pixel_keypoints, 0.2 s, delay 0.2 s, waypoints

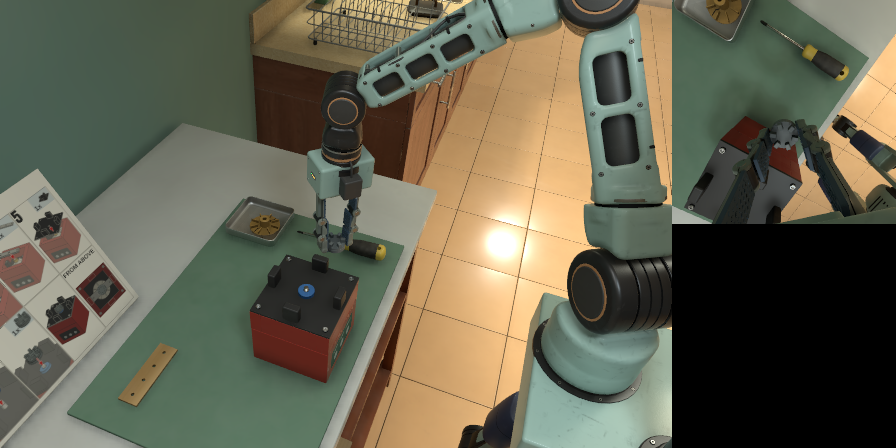R -1 23 1010, -5 74 67, 90 -25 34, 36. Base. Camera 855, 5 -74 -67

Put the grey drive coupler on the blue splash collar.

R484426387479519398484509394 B500500500
